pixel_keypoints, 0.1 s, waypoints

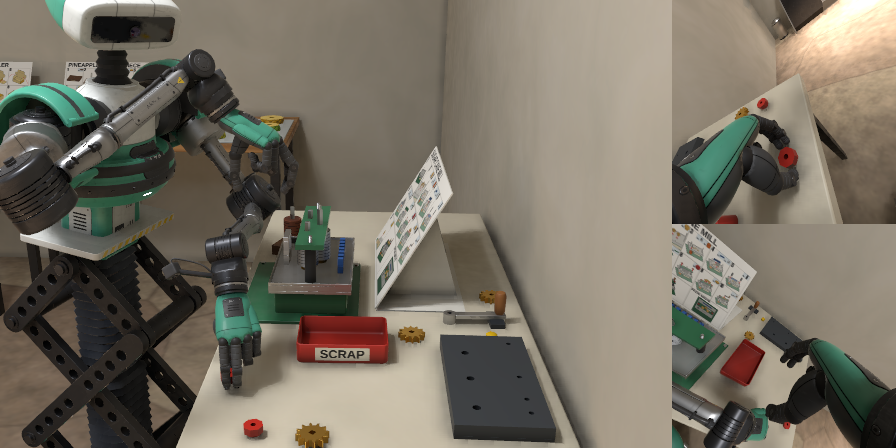R -129 -69 1287, 0 94 33, 100 2 -5, 67, tips 15 6 124, 24 88 125, 6 87 125, -10 40 66, -22 39 59. L -187 263 1309, 0 95 32, -24 -31 92, 40, tips 15 -21 124, 23 -76 125, 6 -76 125, -10 -40 65, -21 -39 59. Base. Camera 692, 0 -95 -33

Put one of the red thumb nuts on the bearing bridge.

R423337500399439500451440500t500499500i500501500m500500500r500500499l500500500 L390628499392709498395732502t500498500i500504500m500505500r500499501l500500501 B500500500
